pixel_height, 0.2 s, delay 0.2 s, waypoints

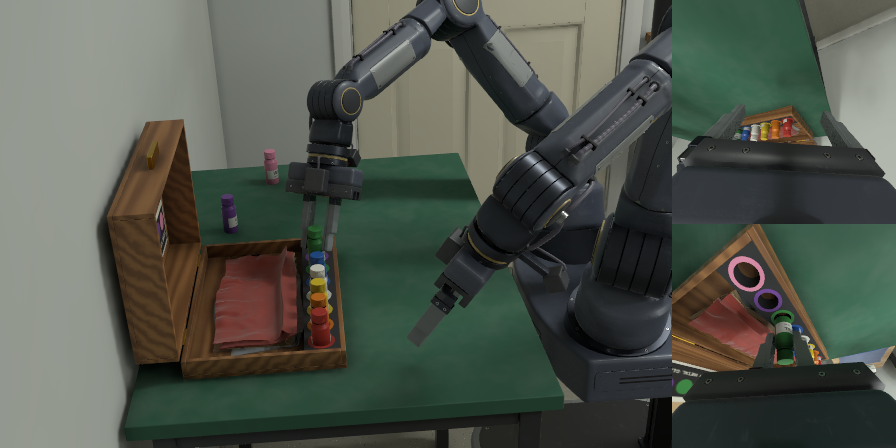R -67 659 1222, -18 88 -45, 93 0 -37, 25. L 96 624 957, -46 85 25, -48 0 -87, 110. Base. Camera 734, -3 46 89, 100 6 0

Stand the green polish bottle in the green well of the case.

R316246068500500500497 L436310110500500500500 B500501501
